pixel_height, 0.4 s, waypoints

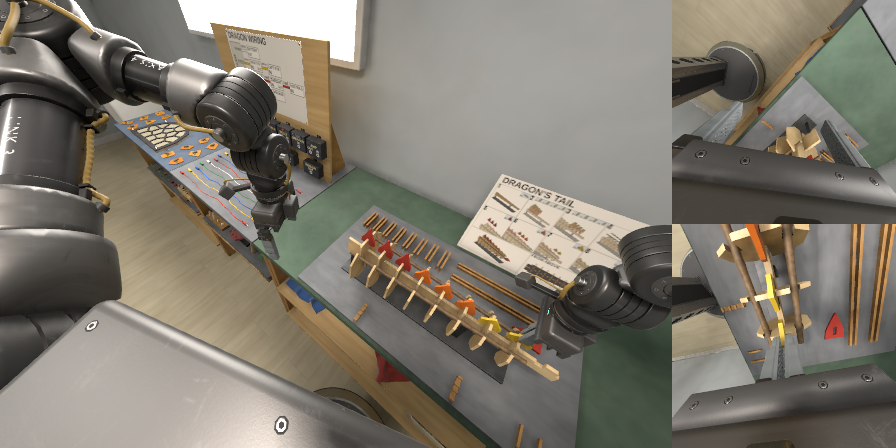R 421 530 149, 0 100 0, 64 0 77, 5. L -124 405 339, 0 100 0, 19 0 98, 110. Base. Camera 728, 0 74 68, 100 0 0

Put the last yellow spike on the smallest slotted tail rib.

R522339182500501500495 L283233322500500500500 B500500500
